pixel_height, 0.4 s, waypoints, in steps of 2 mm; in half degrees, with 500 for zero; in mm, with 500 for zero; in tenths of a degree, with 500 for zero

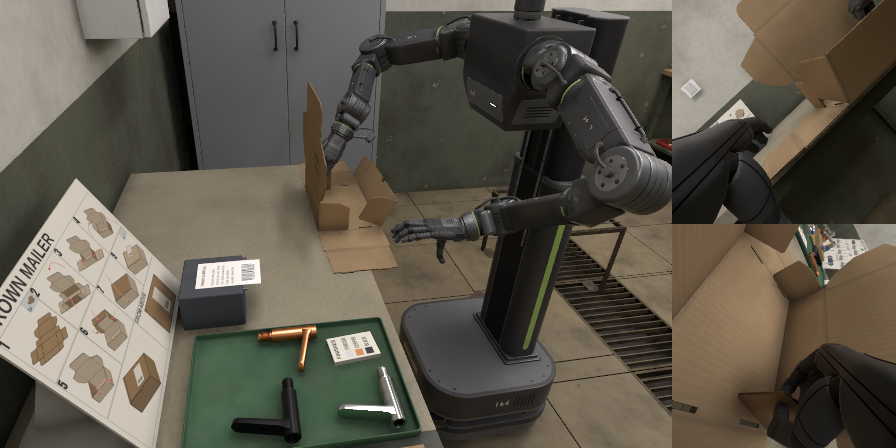R -26 552 1206, -41 91 10, -24 0 -97, 0, tips 14 30 89, 17 42 90, 6 38 53, -8 35 47, -18 35 43. L 191 590 898, -55 84 0, 84 55 0, 81, tips 12 31 90, 18 -110 90, 3 -105 93, -12 -102 93, -26 -97 79. Base. Camera 1398, 1 51 86, 100 -2 0

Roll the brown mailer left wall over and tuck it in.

R322177419500500499500t503518490i503485489m500500501r500500500l500500500 L416257394500504510500t500501499i500500500m500494498r502491495l501492492 B500500500
